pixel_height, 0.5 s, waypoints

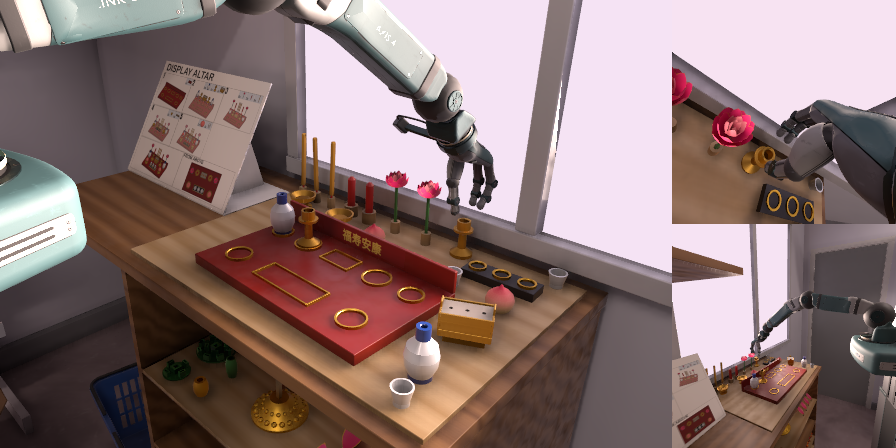R 236 397 950, -1 100 0, 81 1 59, 41, tips 15 19 124, 24 75 126, 6 75 125. Base. Camera 509, 0 42 91, 100 -1 0

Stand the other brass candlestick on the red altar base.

R465208101500500499500t500500500i500500500m500500500 B500500500
